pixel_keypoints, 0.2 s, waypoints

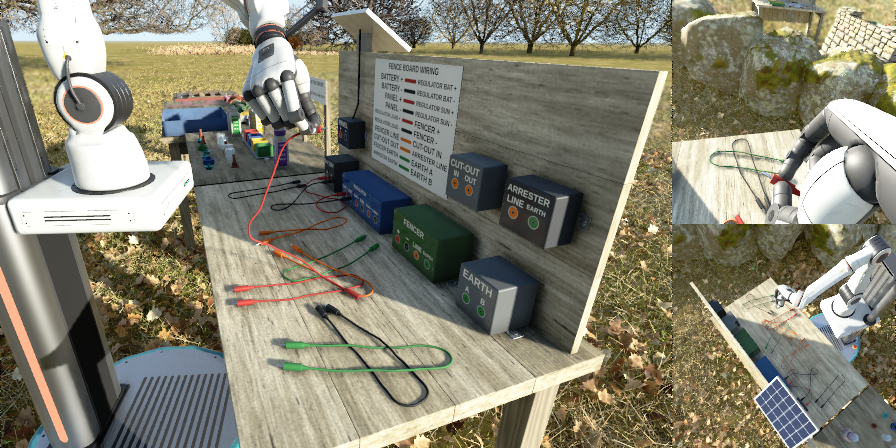R -42 -168 759, 43 85 31, -18 41 -89, 0, tips 25 53 155, 26 77 157, 9 64 88, -14 62 79, -31 59 72. Base. Camera 495, 0 -91 -42

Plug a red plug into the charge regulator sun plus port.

R450273494480365495477367495t505525485i505478485m500500499r500500499l501500500 B501500500
